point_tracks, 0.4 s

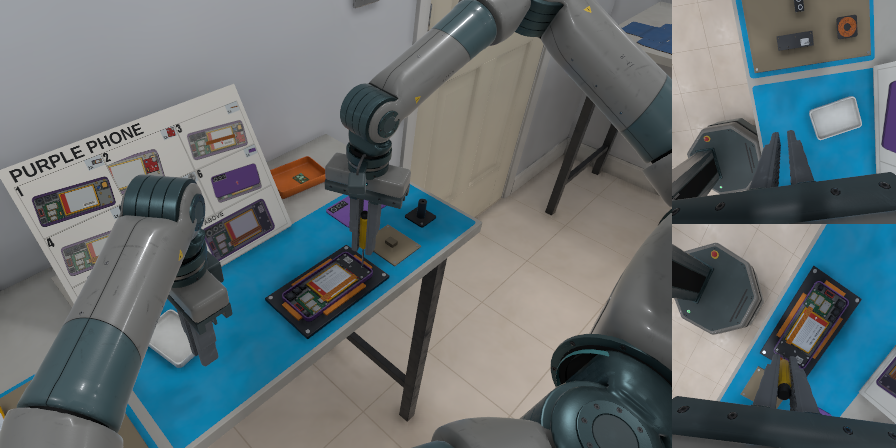R 49 36 898, -1 75 66, -92 -26 29, 14. L -187 179 715, -1 75 66, -69 -48 54, 13. Base. Camera 1545, 0 -75 -66
0: (365.7, 189.4, 0.819)
1: (371.6, 245.7, 0.893)
2: (353.6, 240.5, 0.903)
10: (187.2, 293.0, 0.636)
11: (196.8, 342.0, 0.724)
12: (209.4, 356.2, 0.706)
base: (0.000, 0.000, 0.000)

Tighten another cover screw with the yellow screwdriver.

0: (365.0, 192.0, 0.823)
1: (366.6, 247.5, 0.898)
2: (357.4, 242.8, 0.907)
10: (187.0, 293.0, 0.637)
11: (196.7, 342.0, 0.725)
12: (209.2, 356.2, 0.707)
